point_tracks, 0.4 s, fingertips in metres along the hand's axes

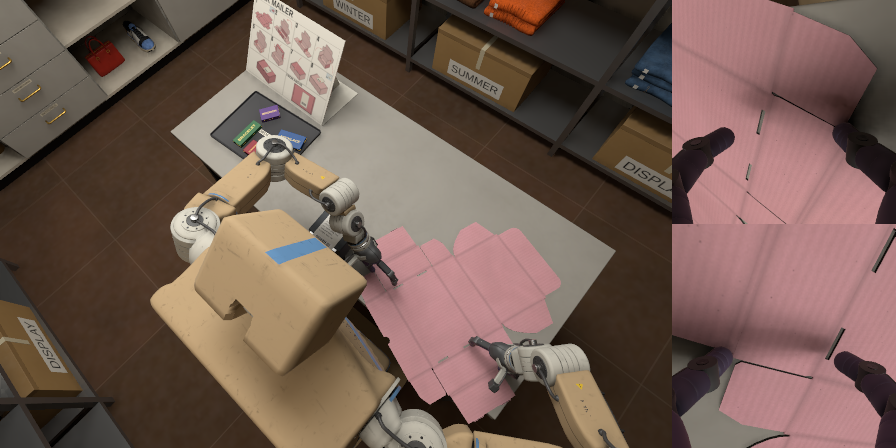R 396 345 1016, -6 27 96, -75 -65 14, 76, tips 0 -47 146, 0 46 147. L 132 146 1113, 45 64 62, -59 -31 75, 74, tips 0 45 146, 0 -46 147. Base. Camera 1125, -9 -40 -91
0: (509.2, 357.8, 0.901)
1: (501.6, 368.0, 1.010)
2: (472.1, 342.3, 1.023)
3 thumb: (0.000, -0.047, 0.146)
4 index: (0.000, 0.046, 0.147)
10: (364.3, 248.6, 1.039)
11: (370.4, 267.4, 1.148)
12: (392.7, 280.7, 1.078)
13 thumb: (0.000, 0.045, 0.146)
14 index: (0.000, -0.046, 0.147)
base: (0.000, 0.000, 0.000)

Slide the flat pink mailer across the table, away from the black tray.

0: (513.6, 356.9, 0.871)
1: (505.0, 367.3, 0.980)
2: (474.8, 340.9, 0.993)
3 thumb: (0.000, -0.045, 0.146)
10: (363.7, 244.6, 1.011)
11: (369.4, 264.3, 1.121)
12: (393.6, 278.2, 1.047)
13 thumb: (0.000, 0.049, 0.146)
